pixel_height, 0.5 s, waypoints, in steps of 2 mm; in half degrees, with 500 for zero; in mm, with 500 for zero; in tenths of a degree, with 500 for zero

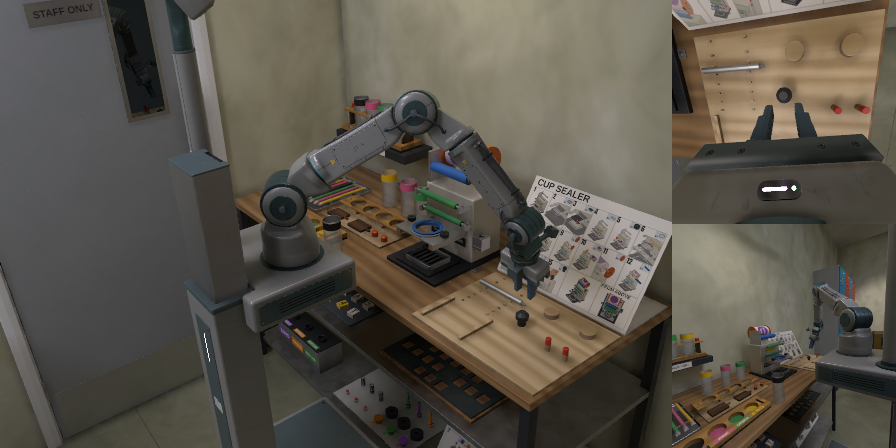R 410 895 1329, 14 95 27, 59 14 -79, 30. Base. Camera 1785, -3 46 89, 100 7 0

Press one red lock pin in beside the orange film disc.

R547326420484464494500 B500500500
